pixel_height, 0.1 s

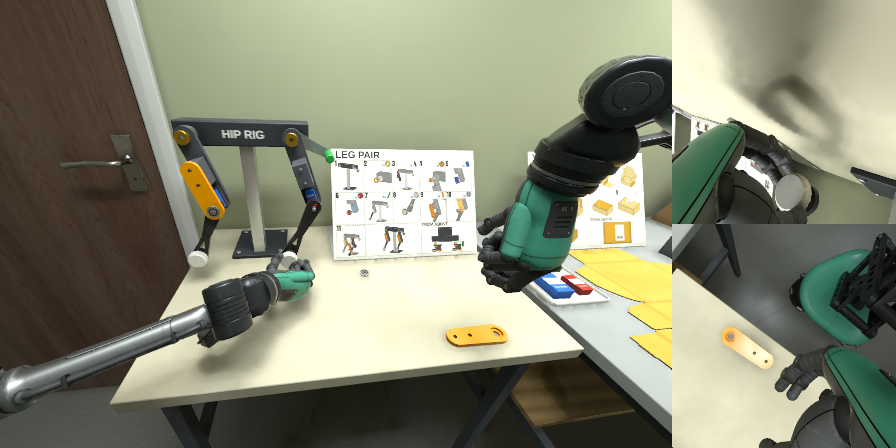R 241 201 302, -11 69 71, 8 72 -69, 46, tips 15 16 125, 24 77 125, 6 77 125, -10 40 66, -21 39 60. L -90 342 435, -13 0 99, -76 -64 -10, 28, tips 16 -23 124, 25 -66 126, 5 -66 125, -10 -43 56, -22 -42 51. Base. Camera 405, 2 48 88, 100 -4 0

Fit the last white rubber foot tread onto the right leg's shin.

R490249204500500500499t500500500l499500499 L288260064500500500486t502479494i498509497m500510496r500500500l500500500 B500500500
